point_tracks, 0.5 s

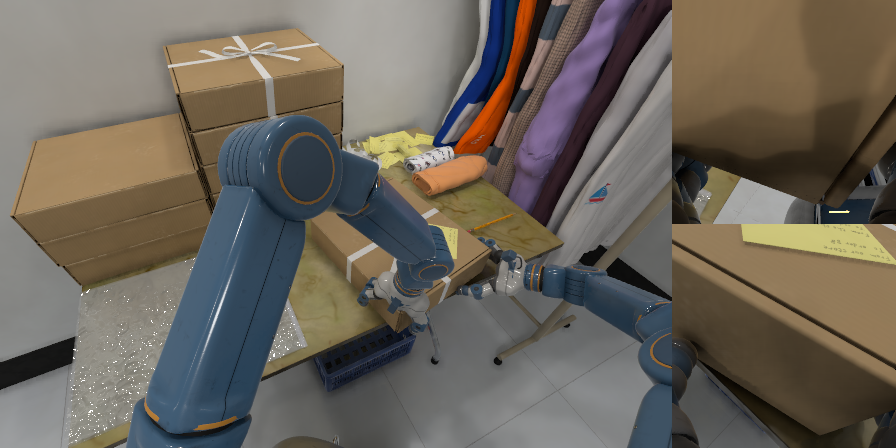R 331 107 810, -77 -8 64, 47 -75 47, 107, tips 0 -65 116, 12 67 114, -15 63 117. L 118 183 711, -14 62 77, 81 52 -27, 93, tips 0 59 116, 5 -56 115, -16 -58 118. Camera 693, 0 -70 -71
0: (527.9, 276.0, 0.734)
1: (464.3, 289.3, 0.781)
2: (478.7, 246.6, 0.840)
3: (0.000, -0.065, 0.116)
4: (0.012, 0.067, 0.114)
5: (-0.015, 0.063, 0.117)
10: (407.9, 281.8, 0.619)
11: (413.6, 325.3, 0.696)
12: (368.1, 294.0, 0.726)
13: (0.000, 0.059, 0.116)
14: (0.005, -0.056, 0.115)
15: (-0.016, -0.058, 0.118)

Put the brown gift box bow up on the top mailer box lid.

0: (528.1, 268.2, 0.711)
1: (463.2, 279.0, 0.760)
2: (476.2, 239.2, 0.809)
3: (0.000, -0.064, 0.116)
4: (0.019, 0.053, 0.118)
10: (419.7, 270.9, 0.588)
11: (417.6, 313.9, 0.671)
12: (378.9, 283.5, 0.696)
14: (0.014, -0.040, 0.118)
15: (-0.015, -0.057, 0.118)
